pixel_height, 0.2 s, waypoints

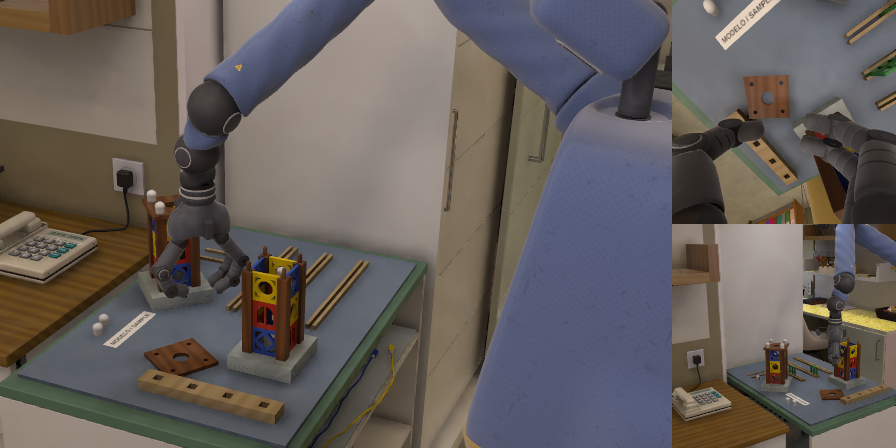R -215 782 1495, 0 100 0, 87 0 50, 44, tips 0 -35 159, 15 31 160, -15 31 160. Base. Camera 930, 1 39 92, 100 -4 0

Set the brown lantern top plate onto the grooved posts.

R199316096500491501496t500502499i500501500m500501500 B500500500
